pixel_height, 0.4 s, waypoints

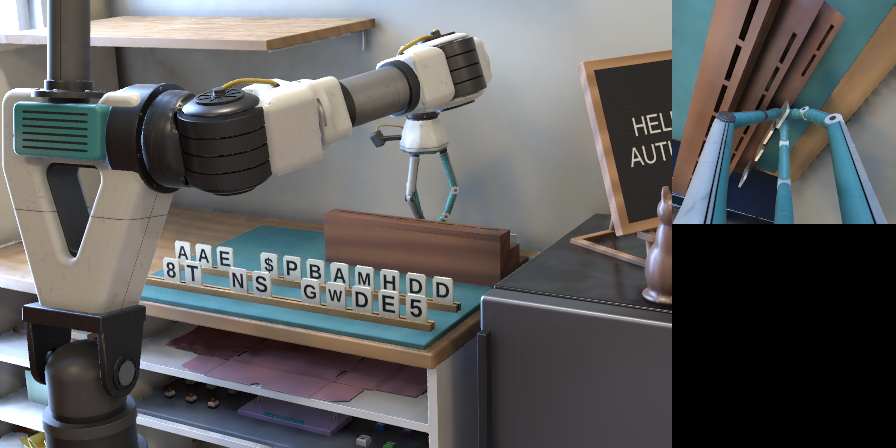R 141 552 1935, 2 100 0, 55 -1 83, 0, tips 0 -9 198, 4 3 198, -4 3 199. Base. Camera 615, -1 27 96, 100 5 0

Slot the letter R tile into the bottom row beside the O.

R428231058500500500504t500497500i503502500m497502500 B500500500
